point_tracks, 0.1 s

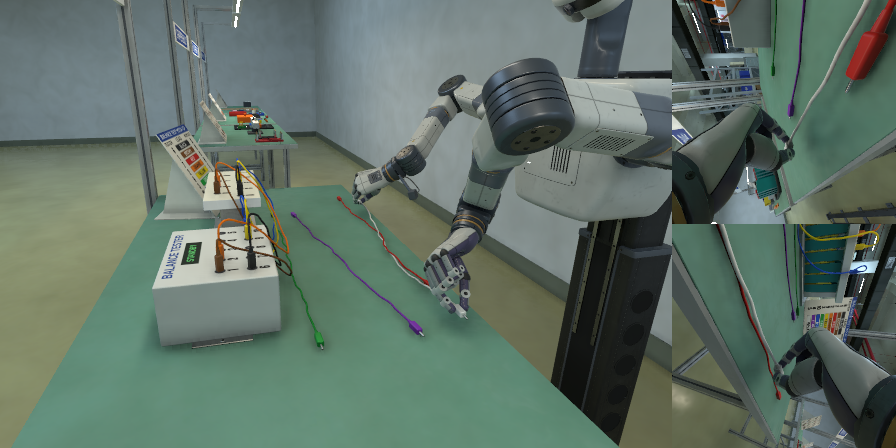R 76 -77 1387, -28 44 85, -92 13 -37, 2, tips 15 34 124, 16 57 125, 6 44 64, -10 41 58, -22 41 53. L 213 142 751, 16 86 -48, 98 -7 21, 1, tips 15 -35 124, 16 -58 126, 6 -44 65, -10 -42 58, -21 -41 53. Camera 421, 0 -95 -33
0: (371.4, 180.2, 1.285)
1: (361.2, 199.2, 1.391)
2: (355.3, 199.9, 1.383)
3: (0.015, 0.034, 0.124)
4: (0.016, 0.057, 0.125)
5: (0.006, 0.044, 0.064)
6: (-0.010, 0.041, 0.058)
7: (-0.022, 0.041, 0.053)
10: (436.9, 243.2, 0.808)
11: (461.1, 302.8, 0.753)
12: (450.4, 304.0, 0.749)
13: (0.015, -0.035, 0.124)
14: (0.016, -0.058, 0.126)
15: (0.006, -0.044, 0.065)
16: (-0.010, -0.042, 0.058)
17: (-0.021, -0.041, 0.053)

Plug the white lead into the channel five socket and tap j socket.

0: (369.4, 170.7, 1.281)
1: (360.0, 192.8, 1.383)
2: (354.4, 193.3, 1.376)
3: (0.016, 0.041, 0.122)
4: (0.017, 0.051, 0.123)
5: (0.006, 0.044, 0.065)
6: (-0.010, 0.042, 0.057)
7: (-0.021, 0.041, 0.053)
10: (435.1, 228.3, 0.794)
11: (457.7, 289.6, 0.747)
12: (447.3, 290.8, 0.743)
13: (0.016, -0.043, 0.123)
14: (0.017, -0.051, 0.124)
16: (-0.011, -0.042, 0.058)
17: (-0.021, -0.041, 0.052)
